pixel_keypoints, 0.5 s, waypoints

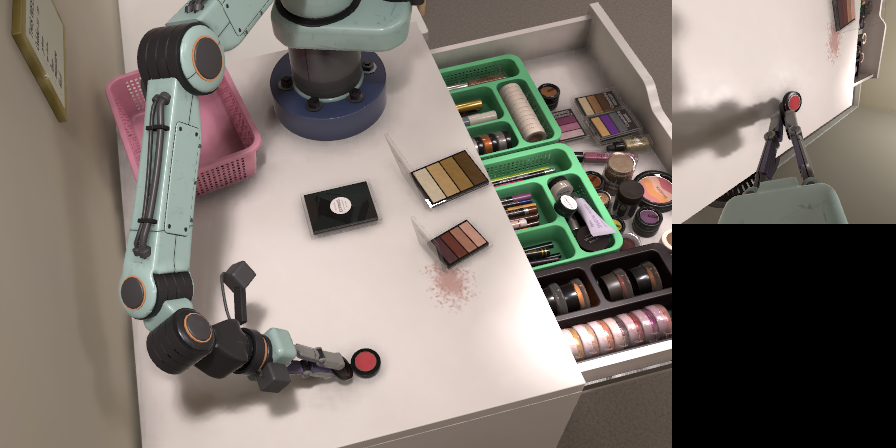R -11 155 828, 65 24 72, 67 -63 -39, 4. Camera 799, -8 -58 -81

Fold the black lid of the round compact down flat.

R454643478492704490507691498
